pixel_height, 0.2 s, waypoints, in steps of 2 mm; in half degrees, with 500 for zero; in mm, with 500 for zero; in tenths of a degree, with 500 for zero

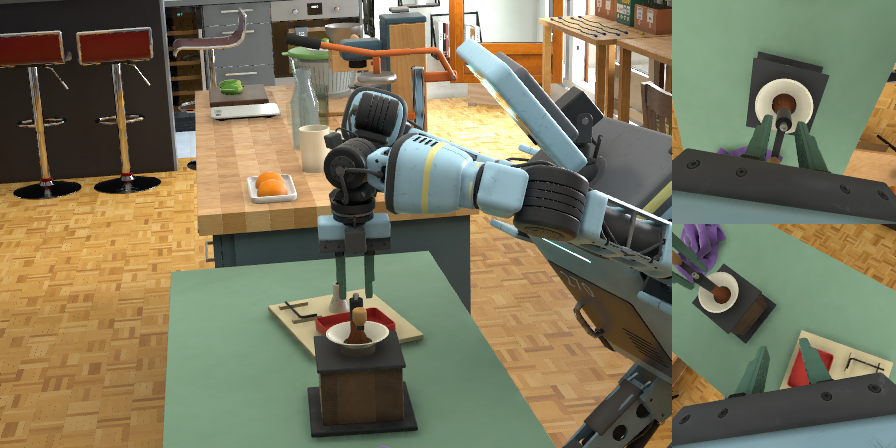R -6 592 1896, -30 87 -39, -80 -1 60, 40. L 4 631 1677, -1 100 1, 100 1 5, 30. Base. Camera 1626, -1 30 96, 100 4 0

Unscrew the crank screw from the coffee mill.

R346225517 L355289498500559500500 B500500500
